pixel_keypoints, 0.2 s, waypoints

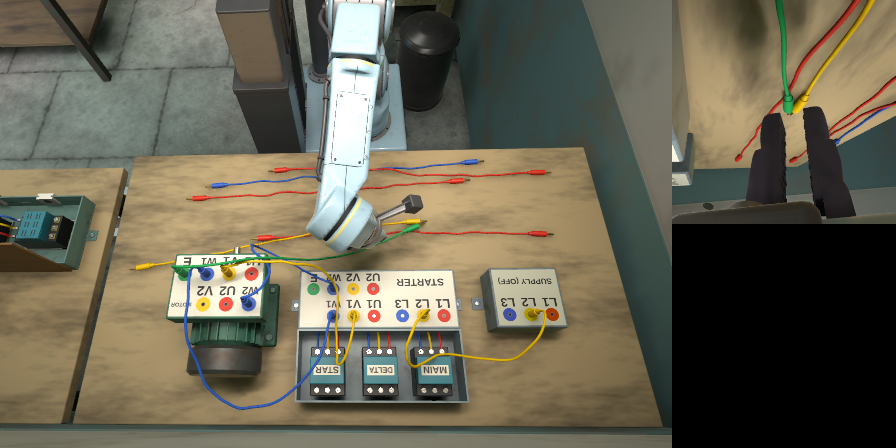R 80 20 756, 39 15 91, -53 -77 35, 12. Base. Camera 779, -4 -40 -92

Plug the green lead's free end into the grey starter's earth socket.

R517510539550530526542509526 B500500500
